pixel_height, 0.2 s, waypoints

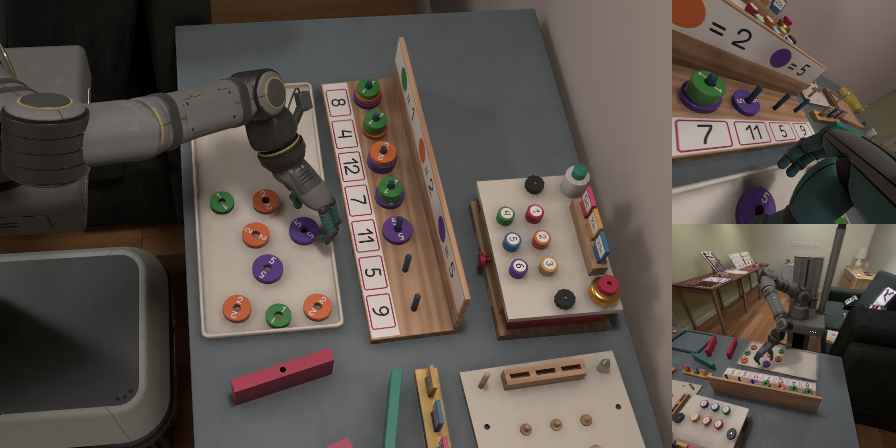R 37 1177 707, 1 100 0, 67 0 -74, 51, tips 13 7 104, 18 71 105, 4 72 105. Base. Camera 1226, 5 86 51, 100 -6 0

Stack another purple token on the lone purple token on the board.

R303220039500500501501t500500500i500500500m500500500 B500500500
